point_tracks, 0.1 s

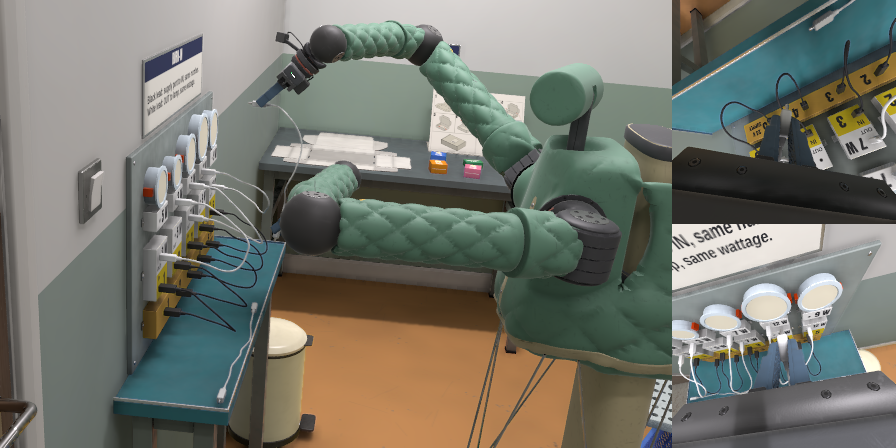R -177 -298 1921, -76 60 25, 6 -32 95, 12. L -143 13 1981, -77 59 23, -44 -24 -86, 12. Base. Camera 1591, 8 -94 -33
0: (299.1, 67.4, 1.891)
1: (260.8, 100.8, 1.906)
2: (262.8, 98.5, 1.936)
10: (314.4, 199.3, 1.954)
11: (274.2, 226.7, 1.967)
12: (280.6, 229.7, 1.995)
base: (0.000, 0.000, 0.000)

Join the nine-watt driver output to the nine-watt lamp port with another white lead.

0: (300.1, 71.3, 1.926)
1: (262.9, 103.6, 1.946)
2: (264.1, 102.2, 1.965)
10: (312.1, 192.8, 1.946)
11: (272.4, 219.6, 1.967)
12: (277.5, 223.6, 1.980)
